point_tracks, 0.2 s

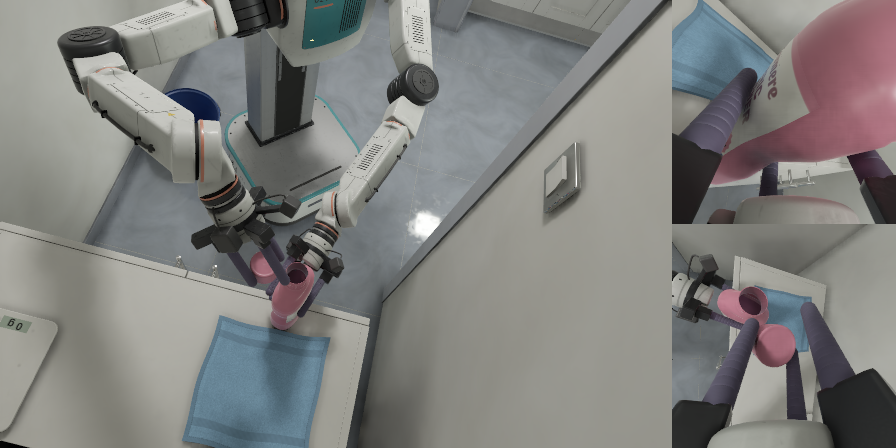R -109 81 757, 34 74 57, 65 25 -72, 58. L -117 163 962, -52 81 -28, -37 -51 -78, 85. Camera 1046, 14 -41 -90
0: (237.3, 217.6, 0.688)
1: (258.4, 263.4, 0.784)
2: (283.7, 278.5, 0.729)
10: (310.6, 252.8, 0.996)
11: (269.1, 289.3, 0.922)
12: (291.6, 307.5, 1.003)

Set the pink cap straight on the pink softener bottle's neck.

0: (239.2, 217.0, 0.688)
1: (263.7, 264.6, 0.778)
2: (282.1, 275.3, 0.737)
10: (310.7, 252.7, 0.995)
11: (270.1, 290.0, 0.924)
12: (290.8, 306.8, 0.999)
